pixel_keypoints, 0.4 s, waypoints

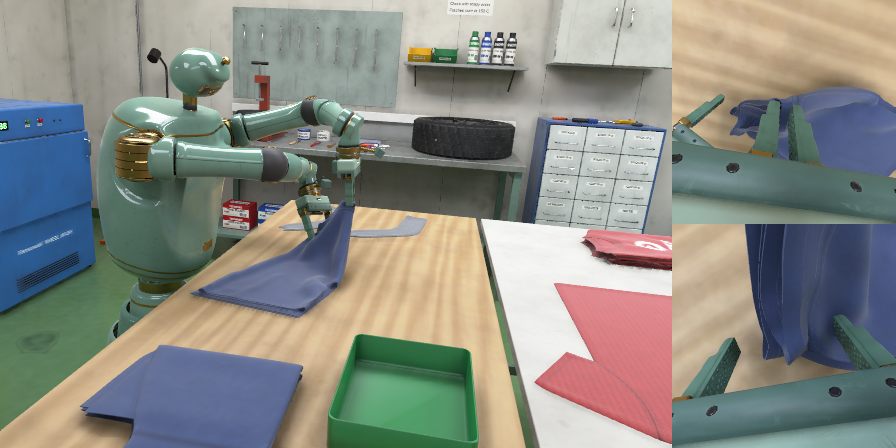R -39 33 1568, 29 93 -20, -59 1 -80, 98. L 39 -65 1459, 3 96 26, -18 26 -95, 11. Base. Camera 525, 5 -96 -28

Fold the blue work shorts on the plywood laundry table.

R476473491498527488476530493 L512400500512465503514462497 B500500500
